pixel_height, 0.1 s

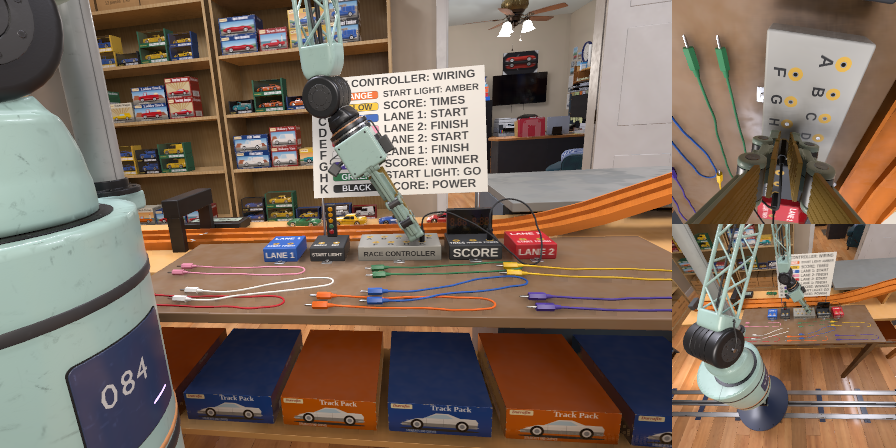R 152 238 843, 49 87 -8, 16 1 99, 11. Base. Camera 303, -2 25 97, 100 7 0

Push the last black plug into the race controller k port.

R411228065500500502515 B500500500
